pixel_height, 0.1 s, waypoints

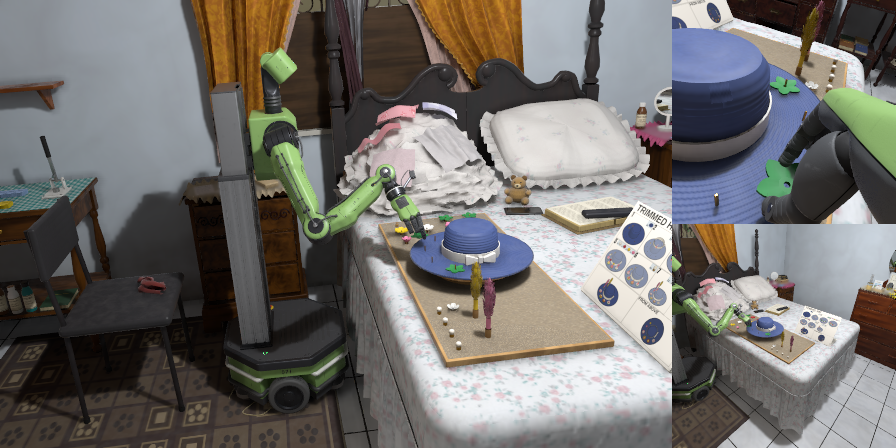R 227 748 1799, 38 93 1, 13 -4 -99, 19, tips 14 22 124, 15 68 126, 7 43 69, -10 42 61. Base. Camera 872, -3 36 93, 100 7 0

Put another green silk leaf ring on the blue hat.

R427239130499525500486t501504499i500496499m500500500r500500500 B500500500
